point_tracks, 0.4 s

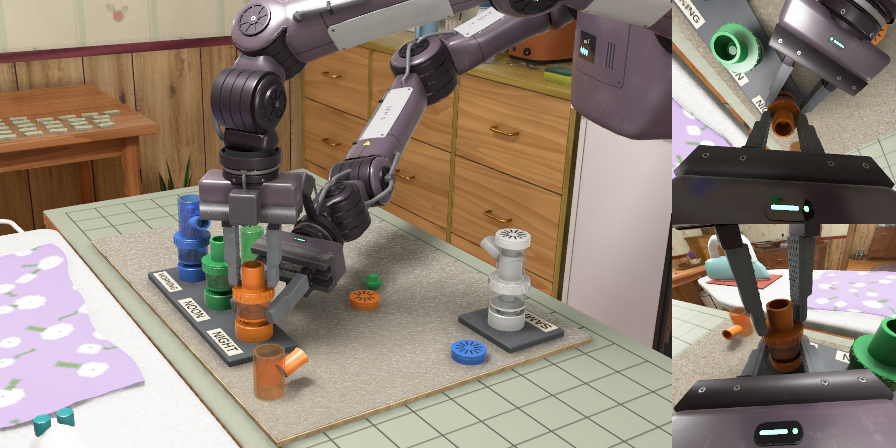R -95 99 1051, -49 55 -67, -86 -18 48, 41. L -97 59 1031, -1 94 35, 99 5 -12, 35. Base. Camera 1371, 1 -94 -35
0: (307.5, 248.0, 1.132)
1: (277.1, 311.2, 1.036)
2: (235.9, 299.8, 1.066)
10: (250.0, 175.6, 0.989)
11: (275.9, 274.4, 1.028)
12: (229.9, 271.8, 1.034)
base: (0.000, 0.000, 0.000)

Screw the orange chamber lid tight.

0: (307.5, 248.3, 1.132)
1: (275.0, 310.9, 1.038)
2: (237.7, 300.6, 1.064)
10: (249.7, 174.5, 0.989)
11: (276.1, 270.9, 1.034)
12: (229.0, 272.9, 1.028)
